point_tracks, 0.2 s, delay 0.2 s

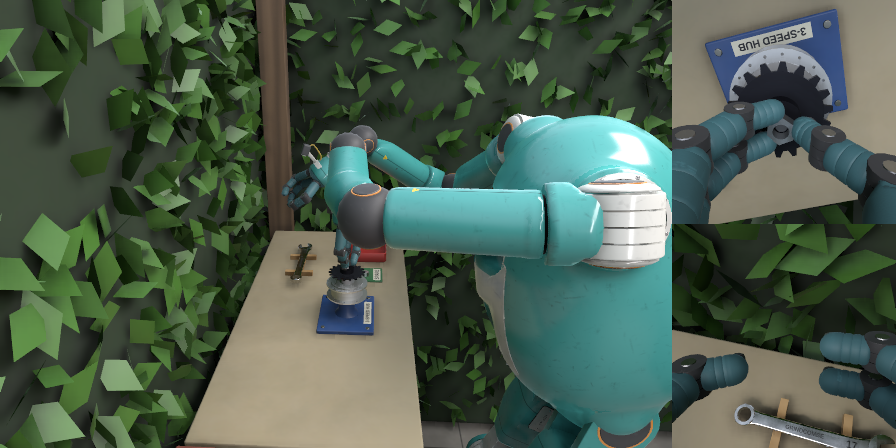R -119 -53 1322, -78 62 8, -20 -37 91, 40, tips 0 -29 130, 12 28 130, -12 28 130. L 23 75 1152, 0 93 38, -35 35 -87, 6, tips 0 13 145, 12 -8 146, -12 -12 146. Base. Camera 652, -1 -92 -39
0: (324.2, 169.9, 1.312)
1: (287.1, 205.5, 1.295)
2: (284.1, 197.2, 1.349)
3: (0.000, -0.029, 0.130)
4: (0.012, 0.028, 0.130)
5: (-0.012, 0.028, 0.130)
10: (346.4, 205.3, 1.106)
11: (343.9, 261.4, 1.140)
12: (348.0, 256.3, 1.163)
13: (0.000, 0.013, 0.145)
14: (0.012, -0.008, 0.146)
15: (-0.012, -0.012, 0.146)
base: (0.000, 0.000, 0.000)

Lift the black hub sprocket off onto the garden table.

0: (324.1, 170.1, 1.312)
1: (287.1, 205.7, 1.295)
2: (284.0, 197.3, 1.349)
3: (0.000, -0.030, 0.129)
10: (345.9, 203.4, 1.106)
11: (344.3, 259.0, 1.142)
12: (347.0, 255.1, 1.160)
13: (0.000, 0.005, 0.142)
14: (0.012, -0.003, 0.144)
15: (-0.012, -0.007, 0.144)
